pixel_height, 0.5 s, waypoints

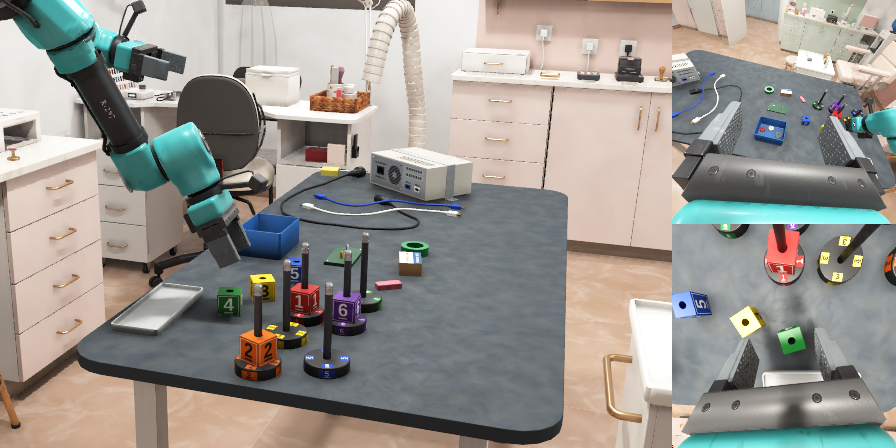R -164 452 1334, 44 90 -6, -11 -1 -99, 70. L -334 180 1697, 97 22 -14, -14 2 -99, 94. Camera 563, 1 29 96, 100 -3 0

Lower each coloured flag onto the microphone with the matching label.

R211269077500485498500 L170066383
